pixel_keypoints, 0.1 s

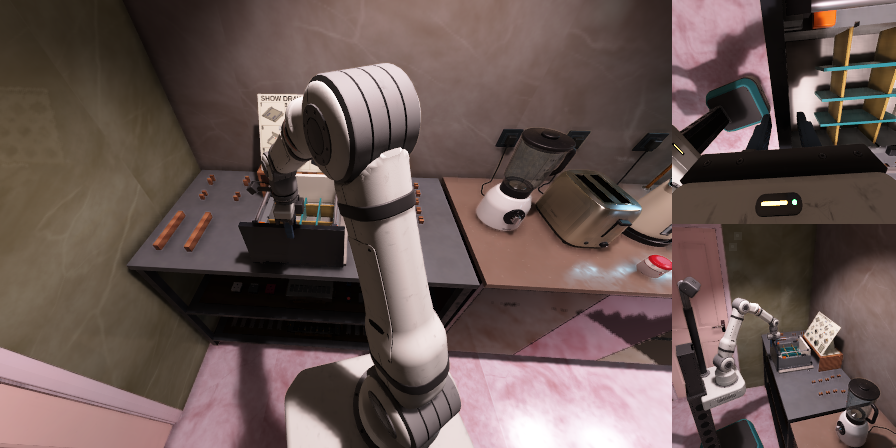R -134 15 743, 0 70 71, 6 -71 70, 36. Base. Camera 739, 0 -70 -71

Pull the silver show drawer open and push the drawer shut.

R449460501454509518456502484 B500500500
